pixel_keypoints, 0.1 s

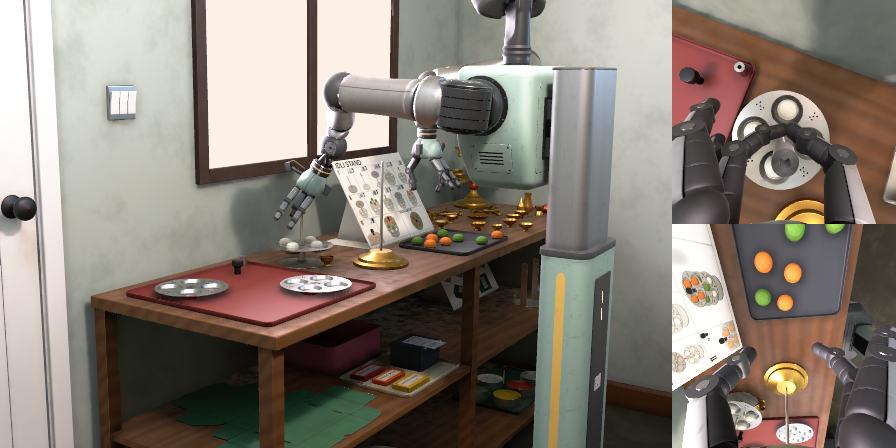R 274 -115 2580, 0 99 17, 83 10 -55, 64, tips 0 -42 145, 23 99 132, 0 40 147, -23 99 132. L -117 -23 2406, -47 82 31, 32 -17 93, 0, tips 0 10 142, 23 -78 145, 0 -3 141, -23 -79 145. Base. Camera 532, 0 -98 -17

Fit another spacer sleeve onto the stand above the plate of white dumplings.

R589384500575441501601444499t500499500i500504496m500501500r500504496 L478452503460504503457505503t500491497i500500500m500511495r500500500 B500500500
